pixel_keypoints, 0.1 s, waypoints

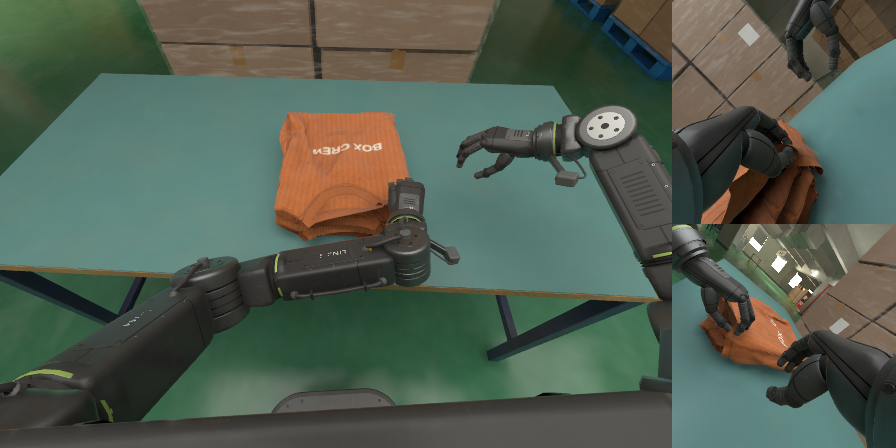R 273 -114 589, -31 40 86, -82 -57 -3, 30, tips 13 18 105, 18 60 106, 3 60 105, -11 61 102, -23 63 92. L 150 -46 602, 11 0 99, -14 99 1, 1, tips 14 -38 99, 18 -51 103, 4 -53 103, -10 -54 102, -24 -55 92. Base. Head -3 55. Camera 550, 0 -57 -82

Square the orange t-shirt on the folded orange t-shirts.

R683354499641424499624406500t500500500i500499500m500499500r500499500l500499500 L580455503570469502572459503t501488495i499511497m500506500r500504500l500504500 B499500500 E500499
